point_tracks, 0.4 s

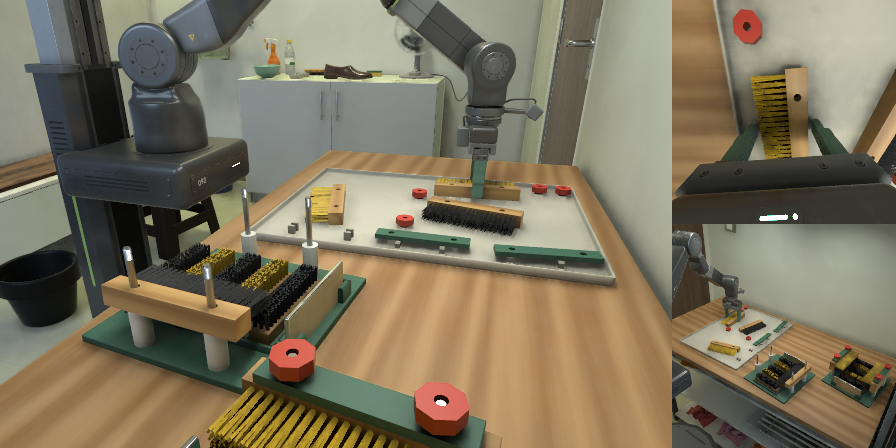R 276 -77 909, 1 92 38, -24 37 -90, 77. Base. Camera 301, -1 -92 -38
0: (482.2, 122.2, 0.864)
1: (474.5, 176.7, 0.953)
2: (476.3, 191.4, 0.866)
base: (0.000, 0.000, 0.000)

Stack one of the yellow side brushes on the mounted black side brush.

0: (482.1, 123.7, 0.864)
1: (474.6, 179.5, 0.944)
2: (476.0, 191.1, 0.876)
